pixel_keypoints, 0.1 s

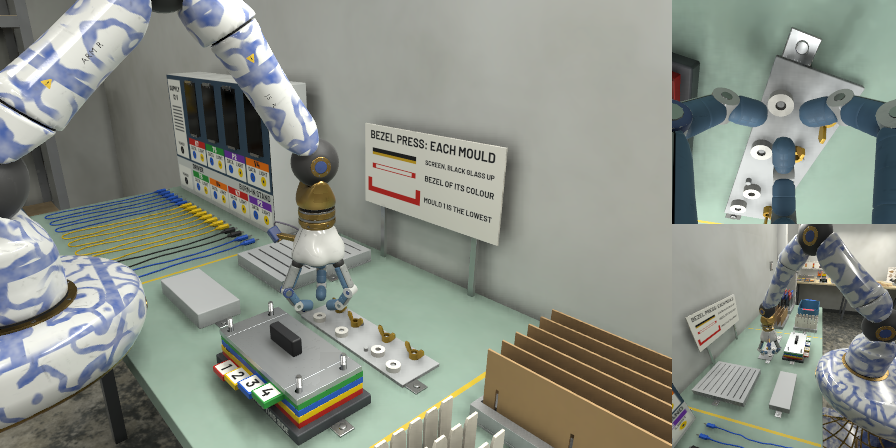R -27 140 877, 2 94 35, 88 -19 44, 27, tips 0 -22 133, 18 10 133, -19 11 133. Base. Camera 473, -2 -94 -35

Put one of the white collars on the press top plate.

R481523501472625502495616499t500500500i500500499m501500500 B500500500
